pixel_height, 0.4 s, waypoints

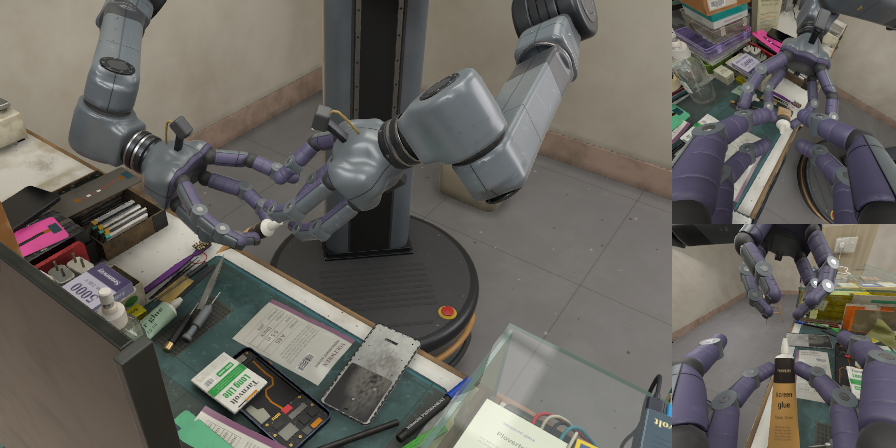R -109 541 700, 87 32 -36, -39 1 -92, 140, tips 22 -82 177, 22 77 177, -22 22 177, -22 -22 177. L -59 491 671, -71 64 30, 19 -24 95, 31, tips 22 25 176, 22 -25 176, -22 -25 176, -22 25 176. Camera 693, 0 62 78, 100 0 0

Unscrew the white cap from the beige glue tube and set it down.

R258215152500500500504t500498499i500502500m500476490r500523490 L283203192501501500501t500500500i500499500m500499500r500501500
